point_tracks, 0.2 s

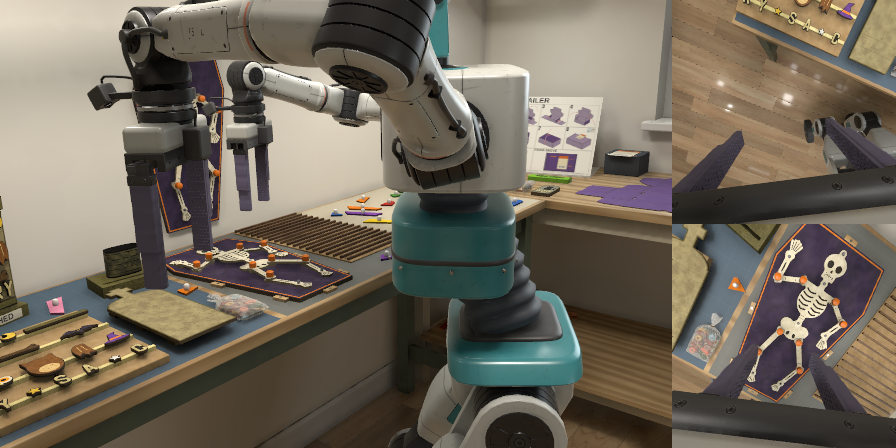R -173 -51 1375, 4 96 27, 30 -26 91, 80. L -187 41 782, 4 96 27, 18 -27 95, 128. Base. Camera 478, -4 -96 -27
0: (249.9, 143.0, 1.343)
1: (243.8, 204.7, 1.330)
2: (263.5, 193.8, 1.421)
10: (170.1, 159.0, 0.750)
11: (203.3, 239.1, 0.852)
12: (153.1, 278.3, 0.712)
base: (0.000, 0.000, 0.000)

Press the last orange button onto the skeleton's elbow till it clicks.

done
